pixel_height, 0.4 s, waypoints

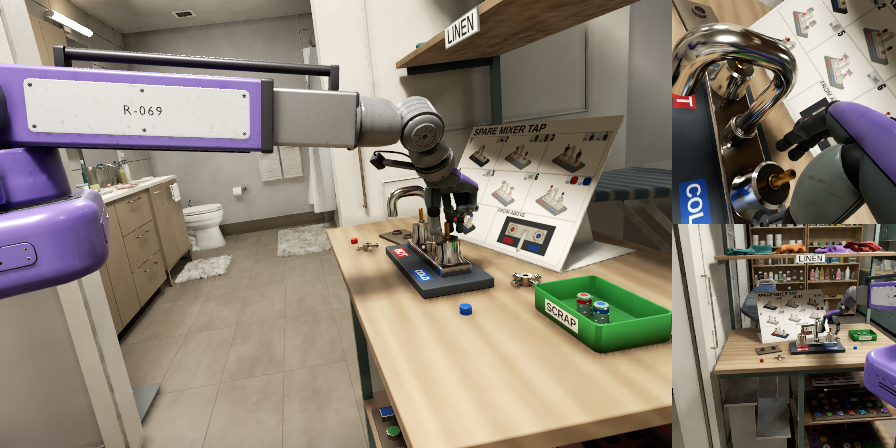R 181 206 727, 1 100 0, 62 -1 79, 59, tips 15 10 122, 24 84 123, 6 84 123, -8 31 78, -18 32 70. Base. Camera 304, -3 22 97, 99 13 0

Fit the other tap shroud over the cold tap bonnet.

R446230098500500500506t500481500i493519495m500457473r500500499l500500501 B500500500
